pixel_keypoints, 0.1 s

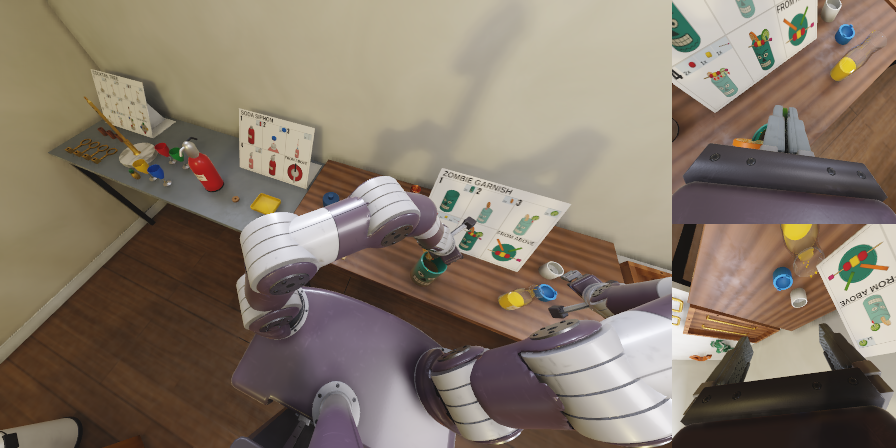R 668 183 597, 59 14 80, -47 -74 48, 93. L 373 90 720, 60 27 75, 29 81 -51, 7. Base. Camera 856, 0 -54 -84

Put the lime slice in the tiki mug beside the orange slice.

R763609499770630499727574499 L606529503618547499612533506 B500500500
